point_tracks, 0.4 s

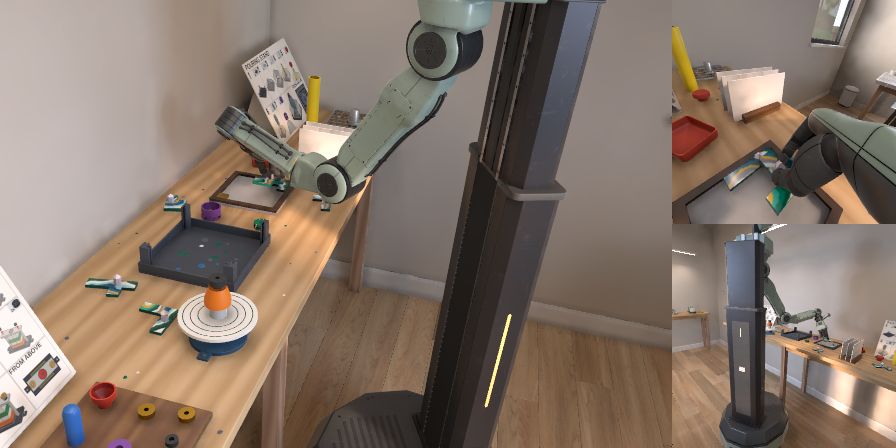R -186 -148 1863, -17 56 81, 97 -5 24, 2, tips 19 41 149, 21 70 150, 9 53 77, -13 52 68. Base. Camera 1678, 8 -87 -49
0: (274.5, 144.2, 1.766)
1: (266.8, 171.7, 1.861)
2: (274.3, 171.5, 1.866)
3: (0.019, 0.041, 0.149)
4: (0.021, 0.070, 0.150)
5: (0.009, 0.053, 0.077)
6: (-0.013, 0.052, 0.068)
base: (0.000, 0.000, 0.000)

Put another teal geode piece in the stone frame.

0: (273.8, 144.2, 1.768)
1: (266.5, 171.7, 1.863)
2: (273.6, 171.6, 1.868)
3: (0.021, 0.048, 0.147)
4: (0.022, 0.063, 0.148)
5: (0.008, 0.053, 0.076)
